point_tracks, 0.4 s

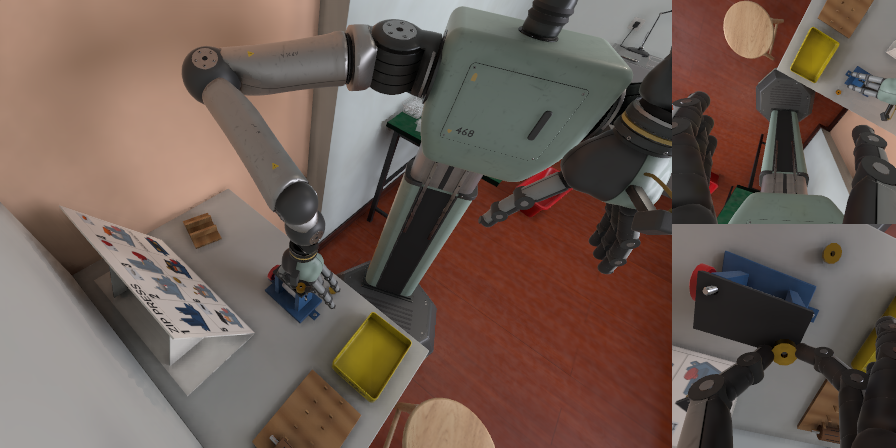R -86 153 772, -12 64 76, 95 28 -9, 17, tips 0 -18 145, 23 87 141, 0 17 146, -23 87 141. L 279 13 414, -12 64 76, -95 -29 9, 126, tips 0 76 145, 23 -74 147, 0 -74 147, -23 -74 147. Base. Camera 1560, 13 -64 -75
0: (301.8, 257.8, 0.681)
1: (292.7, 282.8, 0.774)
2: (307.1, 287.4, 0.770)
3: (0.000, -0.018, 0.145)
4: (0.023, 0.087, 0.141)
5: (0.000, 0.017, 0.146)
6: (-0.023, 0.087, 0.141)
10: (620.6, 160.2, 0.323)
11: (491.4, 216.6, 0.420)
12: (603.7, 248.9, 0.407)
13: (0.000, 0.076, 0.145)
14: (0.023, -0.074, 0.147)
15: (0.000, -0.074, 0.147)
16: (-0.023, -0.074, 0.147)
base: (0.000, 0.000, 0.000)

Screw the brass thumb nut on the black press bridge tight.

0: (301.4, 257.8, 0.680)
1: (298.7, 281.2, 0.777)
2: (301.0, 289.1, 0.764)
3: (0.000, -0.006, 0.141)
4: (0.023, 0.081, 0.144)
5: (0.000, -0.002, 0.139)
6: (-0.023, 0.085, 0.142)
10: (620.6, 160.4, 0.323)
11: (491.4, 216.7, 0.420)
12: (603.7, 249.0, 0.407)
